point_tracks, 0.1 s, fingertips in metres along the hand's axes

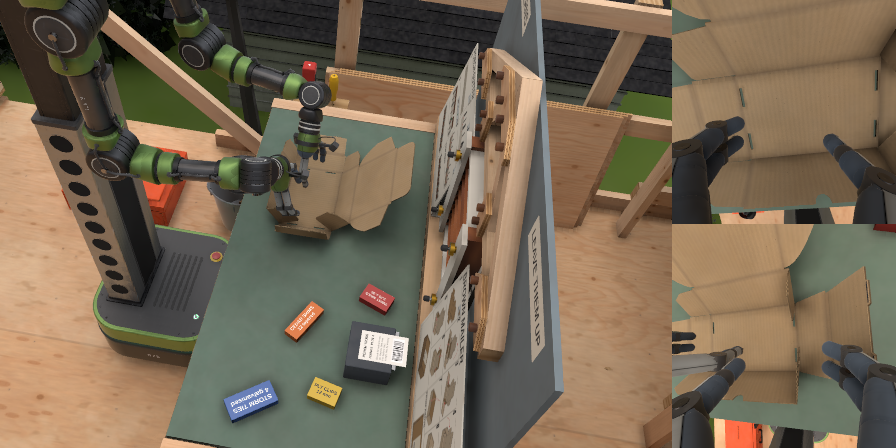R -110 -75 1694, 30 45 84, -13 89 -43, 83, tips 0 -51 145, 12 49 146, -12 48 145. L -69 -157 1829, 5 59 80, -36 76 -54, 86, tips 0 52 146, 12 -51 147, -12 -52 147. Base. Camera 1472, 6 -60 -80
0: (276.8, 171.6, 1.593)
1: (297.0, 178.4, 1.716)
2: (290.8, 211.8, 1.672)
3 thumb: (0.000, -0.051, 0.145)
4 index: (0.012, 0.049, 0.146)
5 middle: (-0.012, 0.048, 0.145)
10: (307.5, 139.5, 1.732)
11: (304.1, 182.0, 1.800)
12: (318.1, 155.7, 1.857)
13 thumb: (0.000, 0.052, 0.146)
14 index: (0.012, -0.051, 0.147)
15 middle: (-0.012, -0.052, 0.147)
base: (0.000, 0.000, 0.000)

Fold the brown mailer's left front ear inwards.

0: (288.0, 159.7, 1.675)
1: (305.9, 173.6, 1.797)
2: (300.1, 204.4, 1.730)
3 thumb: (0.000, -0.055, 0.146)
4 index: (0.012, 0.054, 0.147)
5 middle: (-0.012, 0.054, 0.147)
10: (290.5, 125.3, 1.724)
11: (295.0, 167.3, 1.801)
12: (315.2, 137.8, 1.839)
13 thumb: (0.000, 0.055, 0.146)
14 index: (0.012, -0.054, 0.147)
15 middle: (-0.012, -0.054, 0.147)
